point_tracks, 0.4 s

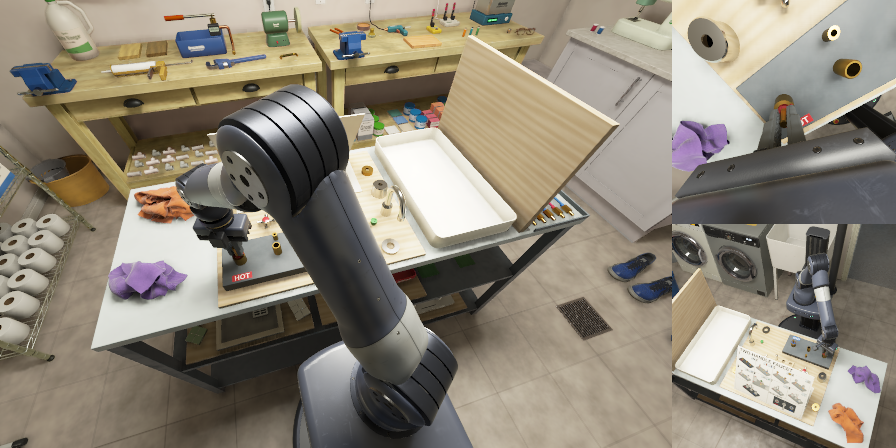R -255 67 697, 0 62 79, 100 3 -3, 11. Base. Head -17 52. Camera 682, 0 -62 -78
0: (218.7, 219.6, 0.603)
1: (228.7, 249.1, 0.698)
2: (240.7, 249.5, 0.697)
base: (0.000, 0.000, 0.000)
head: (-0.300, 0.902)

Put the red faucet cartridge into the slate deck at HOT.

0: (219.2, 220.3, 0.606)
1: (229.6, 249.6, 0.700)
2: (240.5, 249.9, 0.700)
base: (0.000, 0.000, 0.001)
